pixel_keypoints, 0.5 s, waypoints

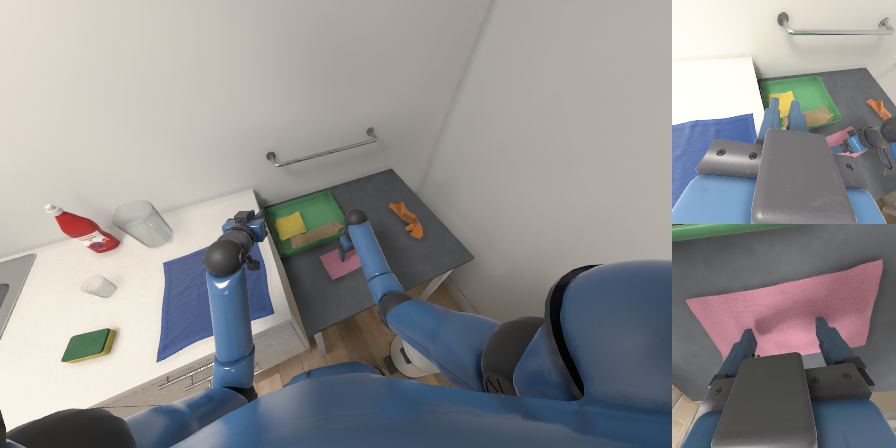R 66 121 936, -1 61 79, 87 -38 30, 86. L -232 -25 657, -3 -42 91, 100 -3 2, 16. Base. Head -10 52. Camera 1622, 0 -61 -79

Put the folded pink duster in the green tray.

R517521513505553512525537511 L407514500427486500414486500 B500500500
